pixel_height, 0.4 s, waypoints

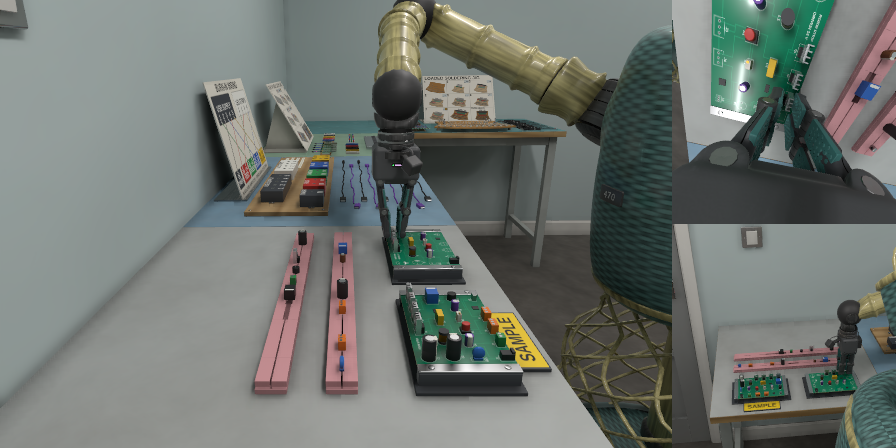R 103 279 815, 0 100 0, -100 0 1, 14. Camera 327, 0 32 95, 100 1 0

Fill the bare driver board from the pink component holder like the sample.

R375213074500500500500
